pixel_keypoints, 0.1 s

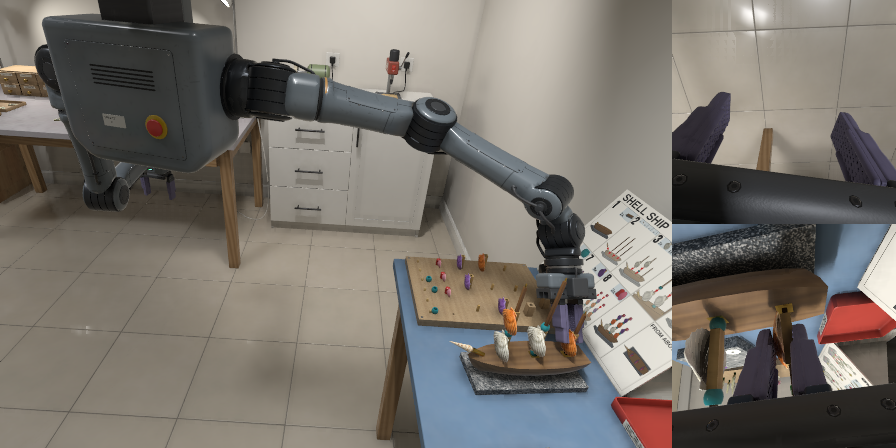R 460 221 799, 0 99 -14, 99 2 10, 18. L -663 -115 1525, -6 86 51, -97 -18 18, 94. Base. Camera 1430, 6 -86 -51

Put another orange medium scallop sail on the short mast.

R725577503717669503742668505 L319409500
